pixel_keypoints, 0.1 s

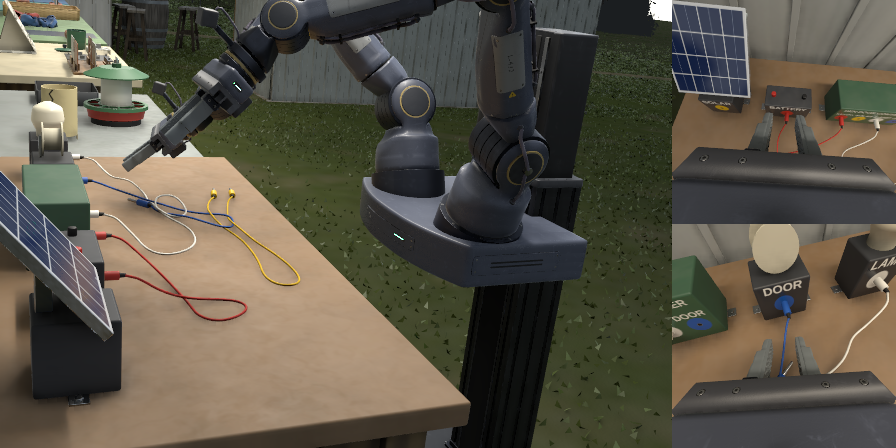R -429 -128 1624, -81 58 4, -18 -31 93, 30. L -232 -131 1110, -72 69 -5, -37 -31 88, 30. Base. Camera 502, 9 -95 -30

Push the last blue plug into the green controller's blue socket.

R354369488306420497311413497 L398275500334356500341367500 B500500500
